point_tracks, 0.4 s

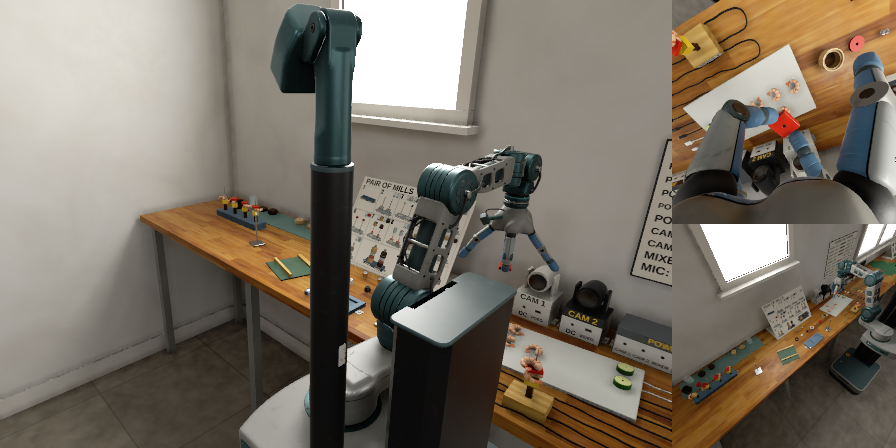R 454 103 1136, -2 94 33, 37 -30 88, 28, tips 0 -24 156, 111 0 148, 0 23 157, -117 0 145. Base. Camera 1558, 2 -94 -33
0: (512.1, 219.1, 1.096)
1: (504.7, 265.0, 1.115)
2: (505.1, 258.2, 1.157)
3: (0.000, -0.024, 0.156)
4: (0.111, 0.000, 0.148)
5: (0.000, 0.023, 0.157)
6: (-0.117, 0.000, 0.145)
base: (0.000, 0.000, 0.000)

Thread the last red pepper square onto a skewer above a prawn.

0: (512.1, 219.0, 1.096)
1: (504.7, 263.9, 1.121)
2: (505.0, 259.1, 1.151)
3: (0.000, -0.023, 0.156)
5: (0.000, 0.021, 0.155)
6: (-0.116, 0.000, 0.144)
base: (0.072, 0.000, 0.002)
